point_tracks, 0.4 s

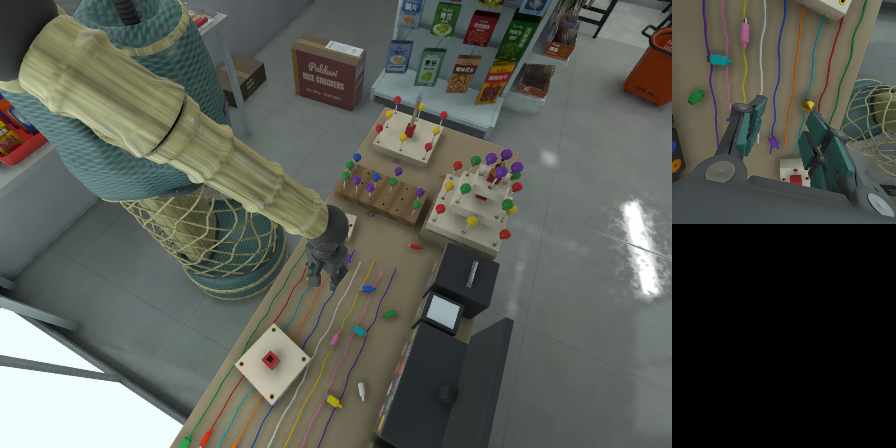R -24 123 801, -2 51 86, -80 -52 29, 54. Base. Camera 1704, 2 -51 -86
0: (325.5, 251.4, 0.698)
1: (337.3, 280.3, 0.791)
2: (314.2, 263.7, 0.812)
base: (0.000, 0.000, 0.000)

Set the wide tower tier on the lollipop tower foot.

0: (297.1, 290.5, 0.657)
1: (312.7, 316.5, 0.750)
2: (289.7, 297.3, 0.772)
